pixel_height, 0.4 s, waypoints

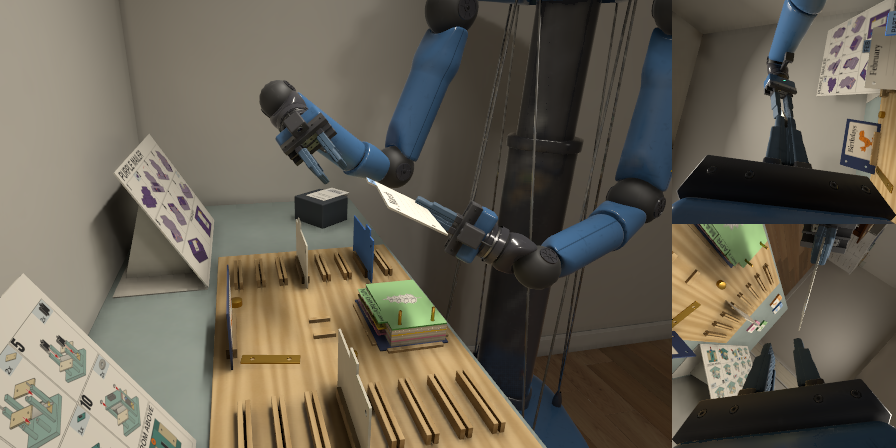R -8 191 764, 47 42 -78, 77 -63 13, 28. L 152 258 770, -88 -40 27, -43 90 -6, 2. Base. Camera 489, 0 36 93, 100 -1 0

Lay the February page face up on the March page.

R311201229503496540500 L416232168516489470498 B500500500
